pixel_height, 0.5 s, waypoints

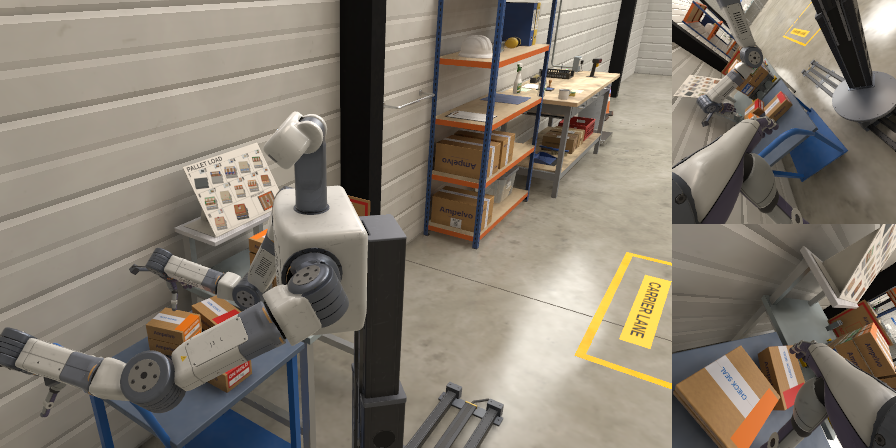R -544 1016 1629, 12 99 -3, 6 2 100, 96, tips 13 -27 114, 21 121 114, 4 121 115, -13 122 112, -28 117 92. L -597 873 985, -11 99 6, -59 -2 -81, 96, tips 15 28 114, 21 -121 114, 4 -122 115, -13 -122 112, -28 -118 91. Base. Camera 1202, 0 41 91, 100 1 0

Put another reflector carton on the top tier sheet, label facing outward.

R171308154501532500500t502499499m500500500l500501499 L077395329500500500500t500499500i500500500m500500500r500500500l500500500 B500500500
